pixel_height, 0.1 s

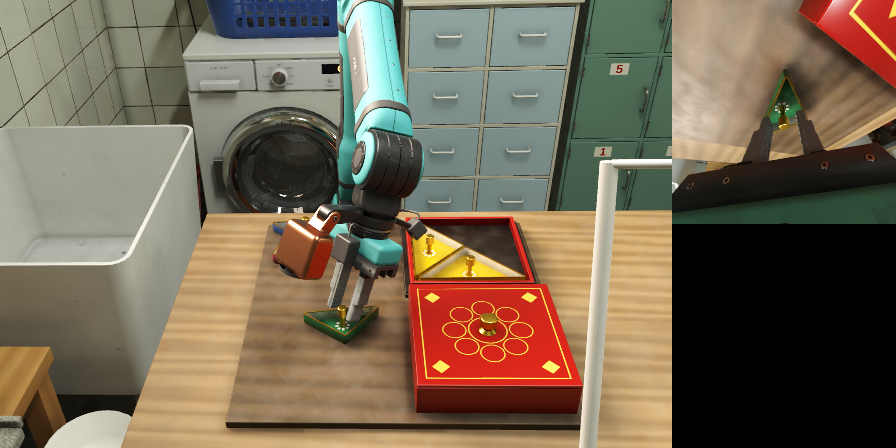R -8 655 783, -29 92 -25, 64 -1 -77, 33. Camera 705, -2 54 84, 100 3 0

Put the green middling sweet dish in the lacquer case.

R344306050500500500467
